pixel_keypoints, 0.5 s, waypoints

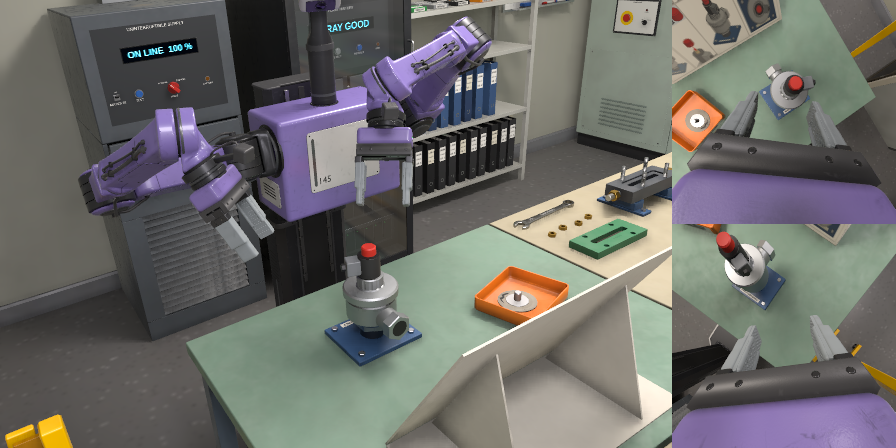R -131 27 946, 55 79 27, -22 44 -87, 70. L 82 -44 1012, -4 99 -11, -98 -2 19, 69. Camera 666, -7 -90 -44

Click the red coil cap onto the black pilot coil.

R376434500428505500410543500 L565338551541433555589432559
